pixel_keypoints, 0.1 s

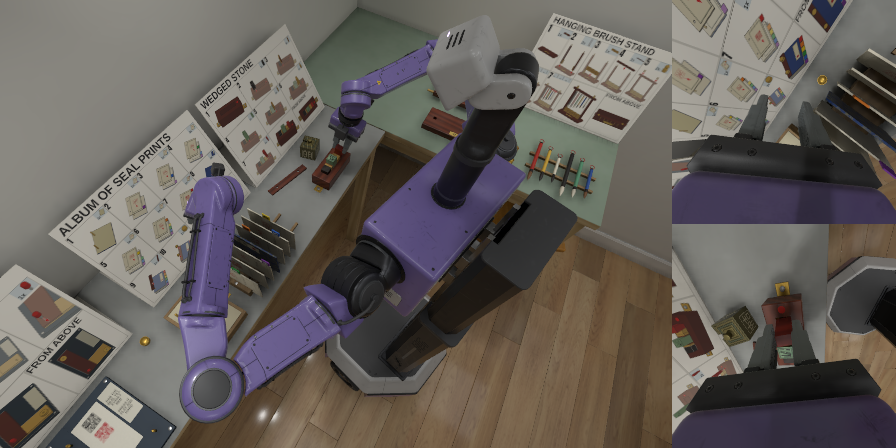R 16 -243 1123, -17 43 89, 86 51 -8, 24. L -320 -6 874, -45 22 86, 87 34 37, 44. Base. Camera 949, 5 -49 -87

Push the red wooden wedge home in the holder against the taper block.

R506342512500382510505386510 L375476500 B500500500
